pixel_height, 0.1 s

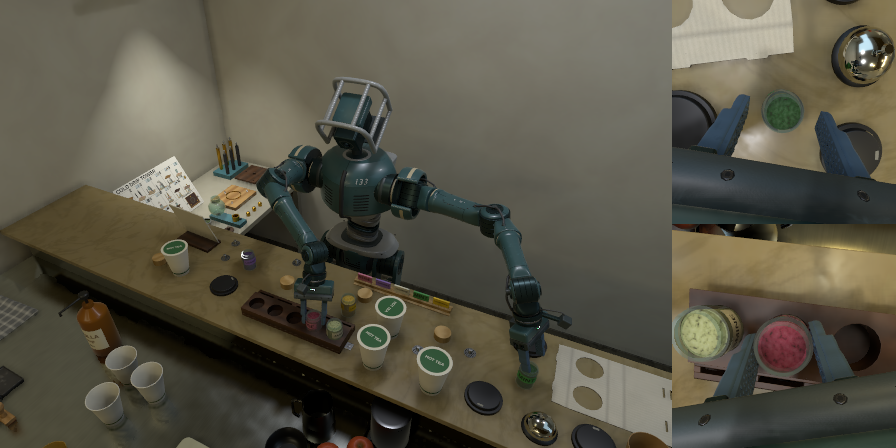R -87 1002 920, -5 94 -33, -99 0 13, 47. L 487 964 739, 23 94 -24, -73 1 -68, 64. Base. Camera 1063, -1 58 81, 100 2 0

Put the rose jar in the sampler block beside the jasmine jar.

R313320055500500500492 L532358099
